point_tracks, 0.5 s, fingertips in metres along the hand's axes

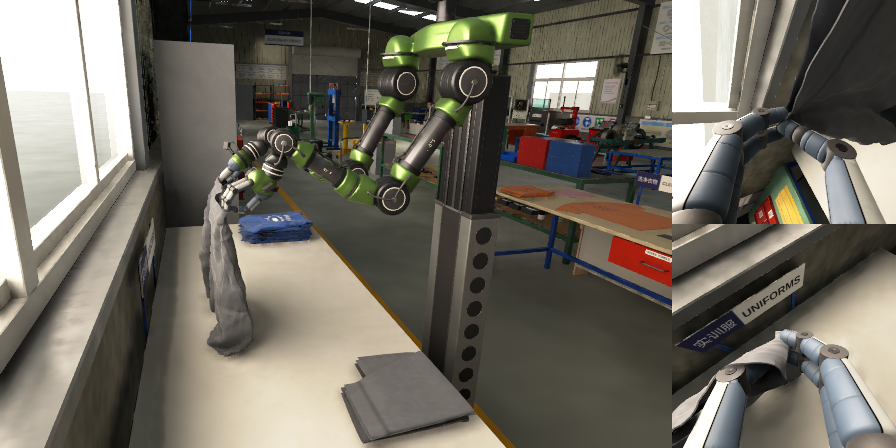R -398 -138 1534, -70 61 38, 28 -26 92, 0, tips 0 -4 145, 12 4 147, -12 4 146. L -292 -43 1209, -77 59 -26, 33 71 62, 0, tips 0 2 140, 12 -4 144, -12 -5 144. Base. Camera 746, 3 -96 -28
0: (240.6, 159.5, 1.488)
1: (217.6, 183.2, 1.525)
2: (220.6, 182.2, 1.544)
3 thumb: (0.000, -0.004, 0.145)
4 index: (0.012, 0.004, 0.147)
5 middle: (-0.012, 0.004, 0.146)
10: (262.9, 182.0, 1.240)
11: (228.8, 209.6, 1.215)
12: (225.2, 204.2, 1.203)
13 thumb: (0.000, 0.002, 0.140)
14 index: (0.012, -0.004, 0.144)
15 middle: (-0.012, -0.005, 0.144)
base: (0.000, 0.000, 0.000)

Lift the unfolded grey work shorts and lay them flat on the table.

0: (254.8, 176.1, 1.521)
1: (232.0, 199.3, 1.556)
2: (234.7, 198.0, 1.575)
3 thumb: (0.000, 0.028, 0.123)
4 index: (0.012, -0.022, 0.131)
5 middle: (-0.012, -0.022, 0.132)
10: (278.3, 199.6, 1.265)
11: (246.9, 229.0, 1.245)
12: (243.2, 224.2, 1.233)
13 thumb: (0.000, -0.017, 0.128)
14 index: (0.012, 0.012, 0.135)
15 middle: (-0.012, 0.012, 0.135)
